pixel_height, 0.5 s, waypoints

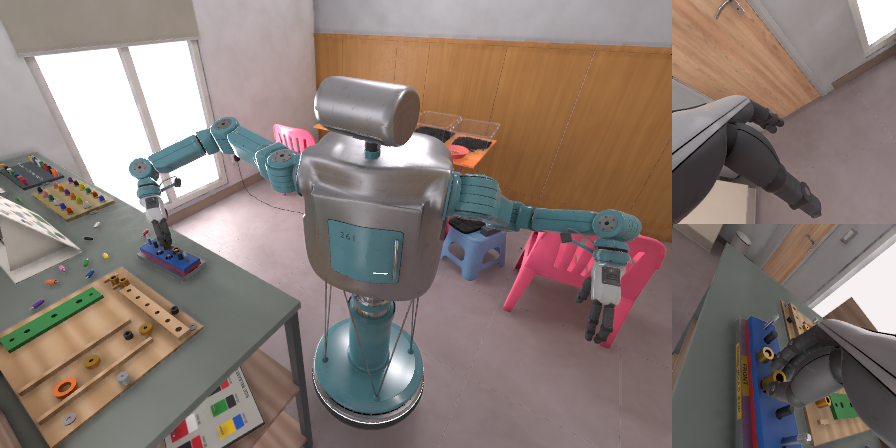R -538 608 829, 3 99 -15, 41 -14 -90, 12, tips 15 33 124, 25 59 125, 6 61 126. L 579 627 527, 0 100 0, 33 0 95, 96, tips 15 12 123, 21 -106 124, 4 -106 125. Base. Camera 676, -1 56 83, 100 1 0

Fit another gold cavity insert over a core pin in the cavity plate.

R165239066500500500488t501515495i498493497m500492496 L585316050 B500500500
